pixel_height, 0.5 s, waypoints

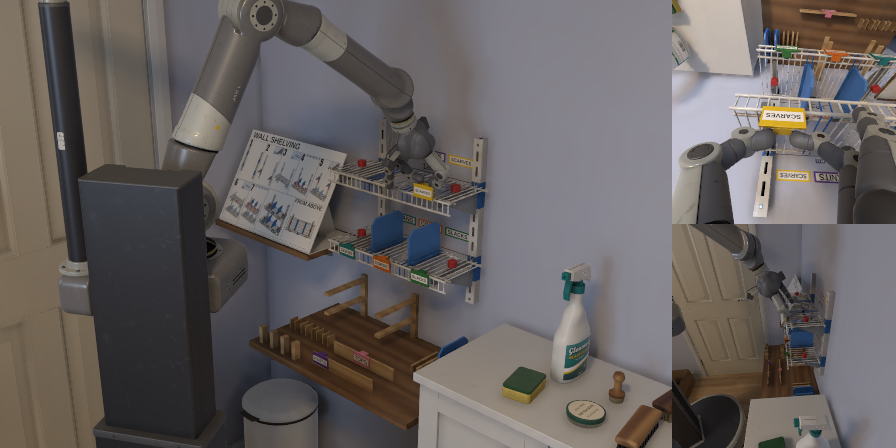R 215 591 1929, 34 88 33, -71 1 70, 16, tips 0 -23 158, 30 97 176, 0 17 160, -30 95 175. Base. Camera 1131, 0 34 94, 100 0 0

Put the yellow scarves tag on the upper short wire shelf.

R425190517500500500485t500508496i500500500m500489494r500500500 B500500500
